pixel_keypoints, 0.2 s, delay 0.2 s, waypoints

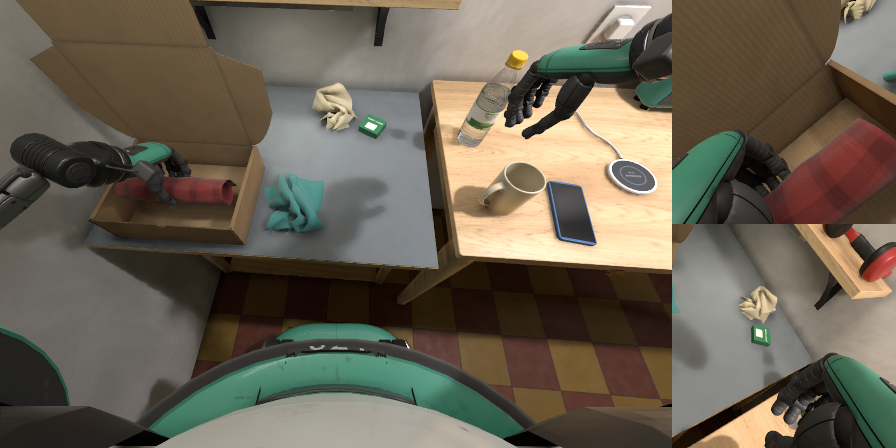R 293 -157 401, 0 46 89, -47 -79 41, 14, tips 15 32 124, 21 61 126, 4 61 126, -13 61 122, -27 64 110. L -344 -87 559, 0 45 89, -15 88 -44, 52, tips 17 -3 124, 21 -70 126, 3 -69 126, -12 -68 122, -28 -64 110. Base. Head 0 55. Camera 542, 0 -46 -89

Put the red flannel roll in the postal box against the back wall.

R751226498693360500676340499t500500499i500499500m500501500l500500500 L317391551344462548355431535t499474498i500513497m501508498r500505499l500500500
